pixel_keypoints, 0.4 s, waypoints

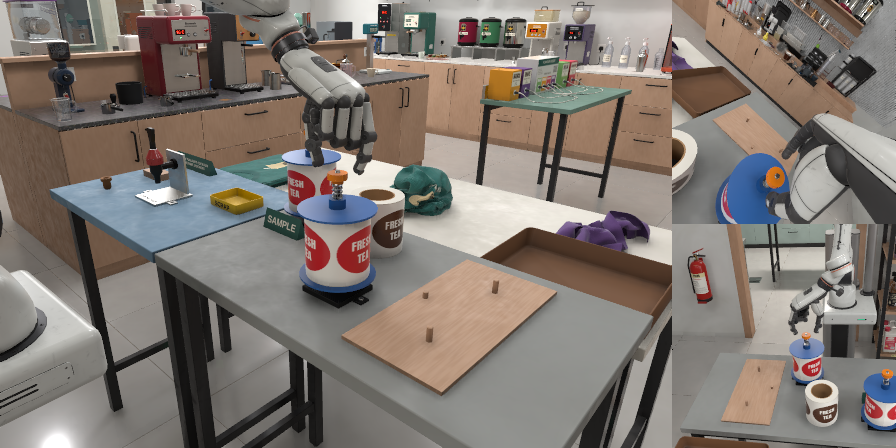R 4 -114 906, 1 92 39, 83 21 -52, 40, tips 20 24 176, 22 110 178, 9 61 99, -14 58 85, -31 57 78. Camera 507, 0 -92 -38

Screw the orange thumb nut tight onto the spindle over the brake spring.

R489256466475361471505367466t500497500i500503500m499501506r500500506l501498505
